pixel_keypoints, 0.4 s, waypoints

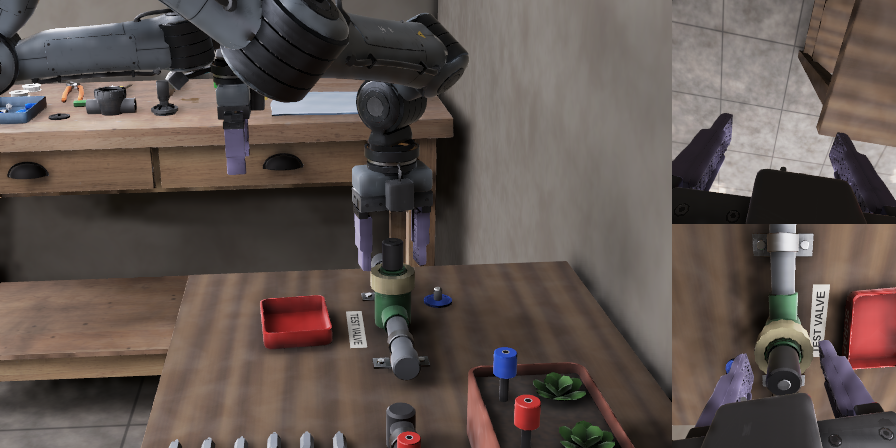R 74 43 1194, 2 94 34, -97 10 -20, 64. L -156 -106 1444, 2 94 34, 4 34 -94, 94. Base. Camera 555, -2 -94 -34

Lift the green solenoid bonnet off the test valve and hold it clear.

R554414500571541496539546503 L398288500 B500500500
